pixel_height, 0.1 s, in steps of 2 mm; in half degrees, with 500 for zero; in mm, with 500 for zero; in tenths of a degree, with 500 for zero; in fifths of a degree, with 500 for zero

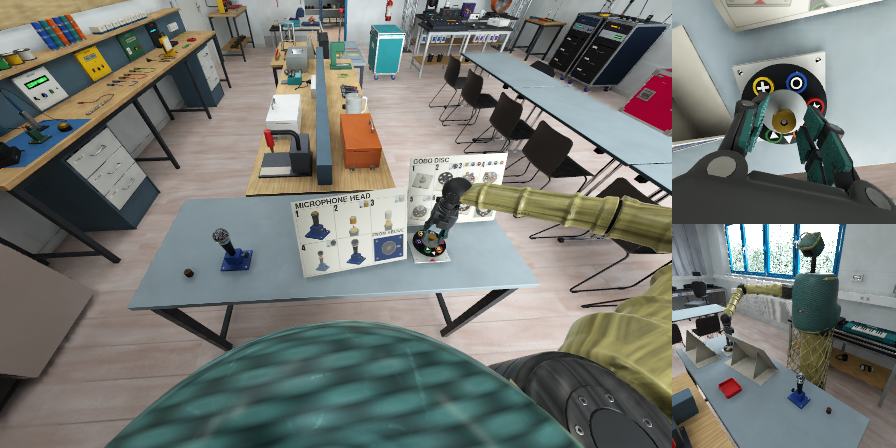R 385 710 540, 0 100 0, 93 0 -37, 47. Base. Head -10 50. Camera 1657, 0 77 64, 100 0 0

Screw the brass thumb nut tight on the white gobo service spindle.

R432234473500469500500 B500500500
